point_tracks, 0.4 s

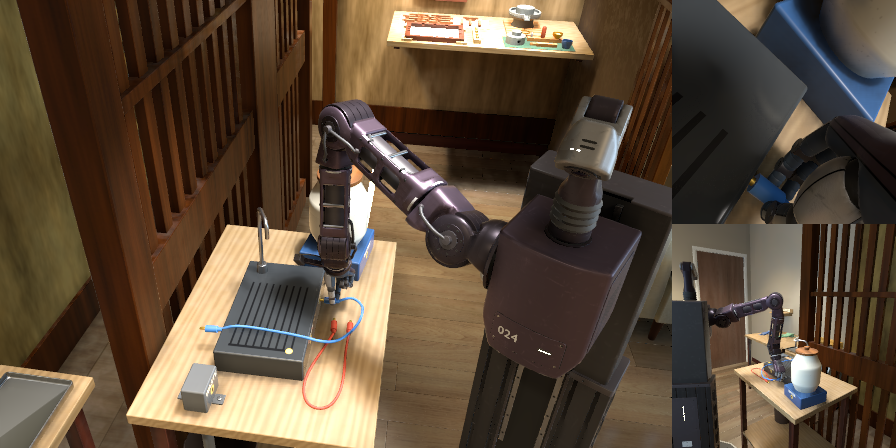R -7 176 1410, -5 94 33, 16 -32 93, 8, tips 12 29 104, 19 51 105, 4 49 105, -9 36 47, -18 35 43. Base. Camera 980, 2 -82 -57
0: (334.1, 250.6, 1.370)
1: (330.8, 300.4, 1.397)
2: (332.8, 295.1, 1.423)
3: (0.012, 0.029, 0.104)
4: (0.019, 0.051, 0.105)
5: (0.004, 0.049, 0.105)
6: (-0.009, 0.036, 0.047)
7: (-0.018, 0.035, 0.043)
base: (0.000, 0.000, 0.000)

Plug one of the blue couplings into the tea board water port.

0: (331.3, 250.9, 1.368)
1: (328.3, 300.0, 1.399)
2: (329.8, 296.2, 1.417)
3: (0.023, 0.077, 0.064)
4: (0.015, 0.022, 0.089)
5: (0.003, 0.024, 0.087)
6: (-0.009, 0.035, 0.047)
7: (-0.018, 0.035, 0.044)
